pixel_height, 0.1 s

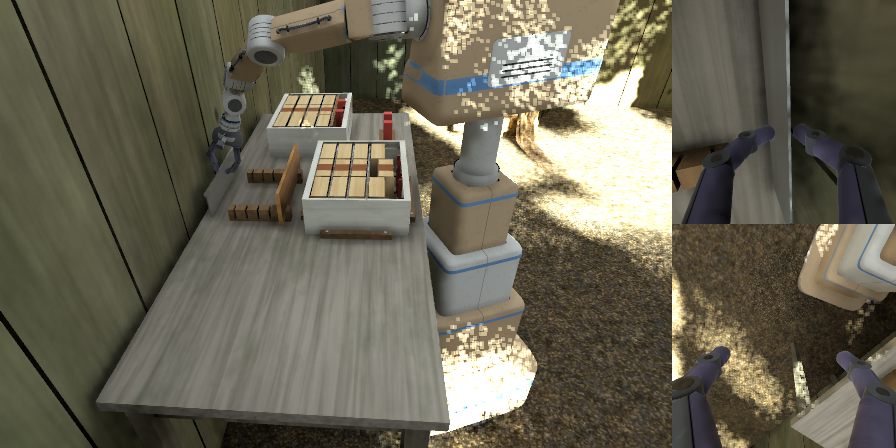R 575 492 1499, 0 100 0, -83 0 -56, 111, tips 0 -64 147, 0 63 147. L -393 648 1231, -34 94 3, -94 -34 6, 19, tips 0 18 146, 0 -17 147. Base. Camera 728, -2 58 81, 100 4 0

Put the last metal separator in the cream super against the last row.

R507080236500500500499t500500500i500500500 L221167081500500500490t500495500i500505500
